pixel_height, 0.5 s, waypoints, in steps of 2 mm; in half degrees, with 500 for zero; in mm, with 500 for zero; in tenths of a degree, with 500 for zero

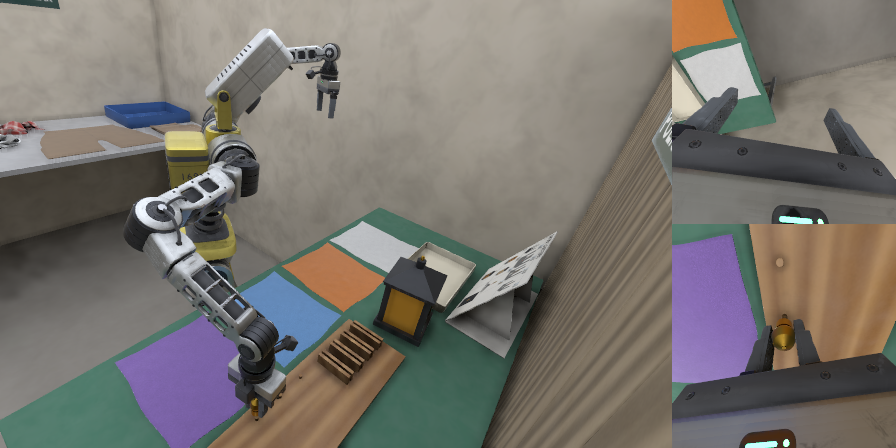R -80 711 421, 0 100 0, 87 0 -49, 25. L -7 283 1366, 0 100 0, -41 0 91, 110. Base. Camera 1596, 6 50 86, 99 -13 0

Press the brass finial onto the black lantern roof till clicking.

R269376478500500500490 L324110656
